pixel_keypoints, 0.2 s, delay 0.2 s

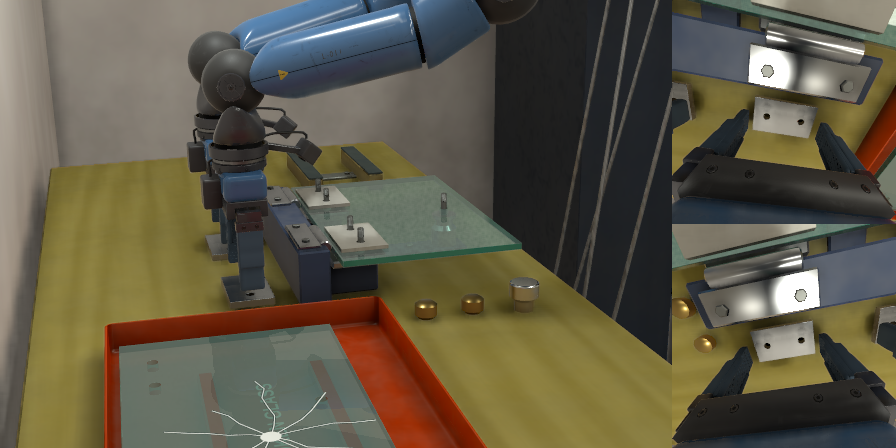R -150 -1 1429, 3 96 29, 23 28 -93, 94. L -110 50 1262, 3 96 29, 23 28 -93, 94. Base. Camera 454, -3 -96 -30

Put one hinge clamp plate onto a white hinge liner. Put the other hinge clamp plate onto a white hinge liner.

R386383502 L404431503 B500500500
